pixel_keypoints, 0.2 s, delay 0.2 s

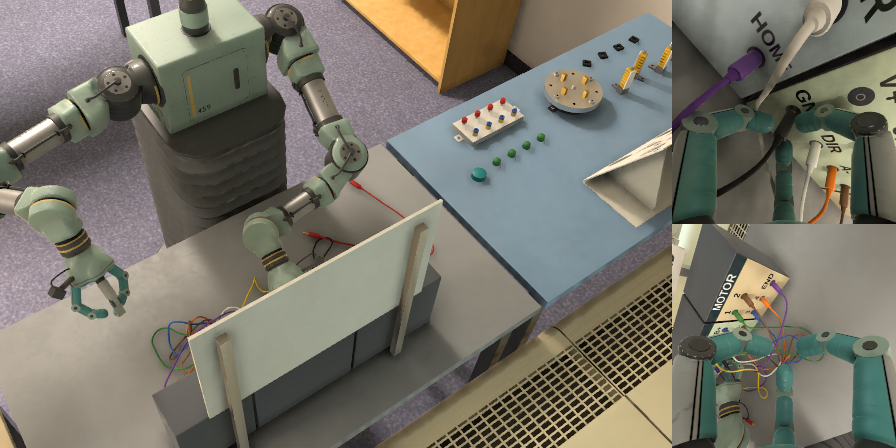R -432 173 1398, 35 84 42, -59 -15 79, 27, tips 0 -21 132, 18 11 133, -18 11 132. L -59 227 1603, 47 88 -8, 26 -23 -94, 24, tips 0 20 133, 17 -9 133, -17 -10 133. Base. Camera 2317, 3 -61 -79

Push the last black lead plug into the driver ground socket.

R250555500i500500500m500500500 L448579500474648504472650496t500493500i494503500m506503500
